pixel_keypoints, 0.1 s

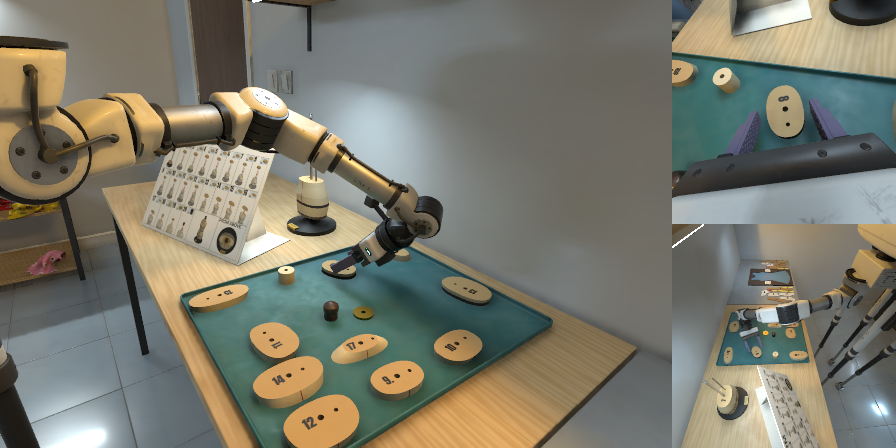R 22 84 882, -67 44 60, 51 -32 80, 69. Base. Camera 447, 2 -93 -37

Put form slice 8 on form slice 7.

R541528515494571514513549513 B500500500
